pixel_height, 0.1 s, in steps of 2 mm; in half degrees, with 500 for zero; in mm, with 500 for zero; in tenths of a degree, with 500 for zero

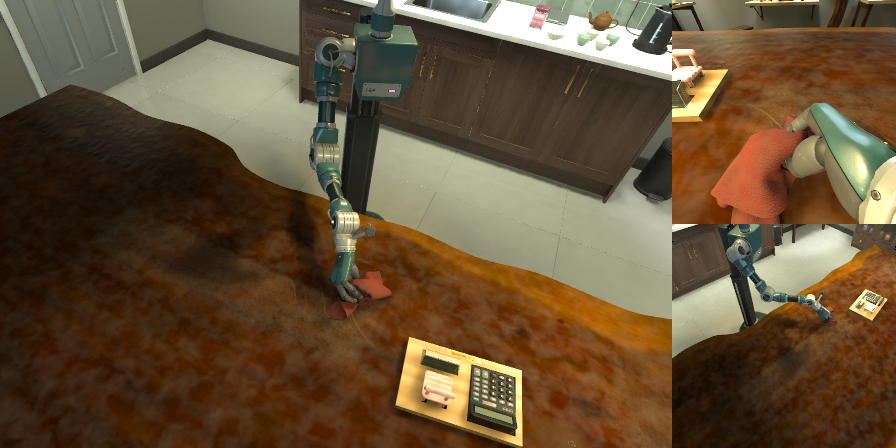R 135 1054 735, 49 79 -36, -57 -2 -82, 4, tips -1 34 123, 25 47 125, 7 59 128, -10 43 56, -22 42 51. Base. Camera 1840, 5 71 70, 100 -7 0

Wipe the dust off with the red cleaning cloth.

R374303392500490501496t521548474i491479488m497470482r500499501l501499501 B500500500
